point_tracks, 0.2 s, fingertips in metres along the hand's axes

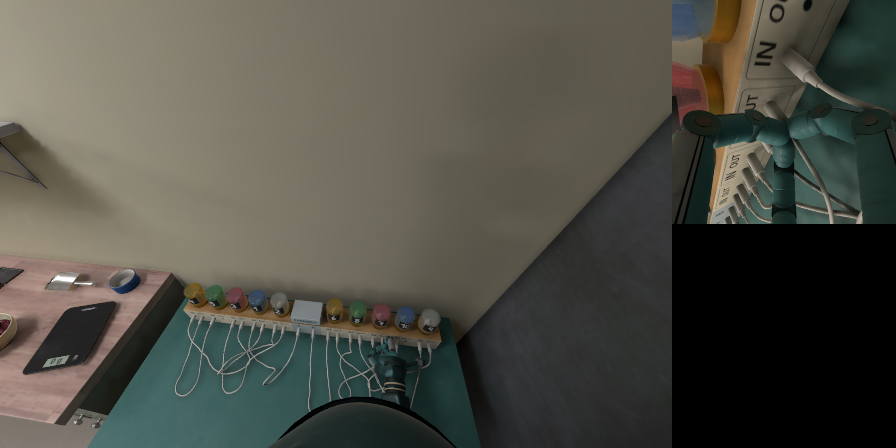R 166 433 815, -3 -8 100, -25 97 7, 1, tips 0 -4 134, 10 5 137, -9 5 137. Base. Head 17 43. Camera 912, 0 -74 -68
0: (391.1, 369.1, 0.695)
1: (382.5, 342.3, 0.814)
2: (381.0, 347.7, 0.816)
3 thumb: (0.000, -0.004, 0.134)
4 index: (0.010, 0.005, 0.137)
5 middle: (-0.009, 0.005, 0.137)
base: (0.000, 0.000, 0.000)
head: (0.300, 0.748)

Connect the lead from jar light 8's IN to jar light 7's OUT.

0: (391.4, 368.2, 0.697)
1: (383.6, 338.8, 0.815)
2: (380.7, 349.1, 0.818)
3 thumb: (0.000, 0.013, 0.118)
4 index: (-0.018, -0.011, 0.107)
5 middle: (0.018, -0.011, 0.106)
head: (0.298, 0.748)
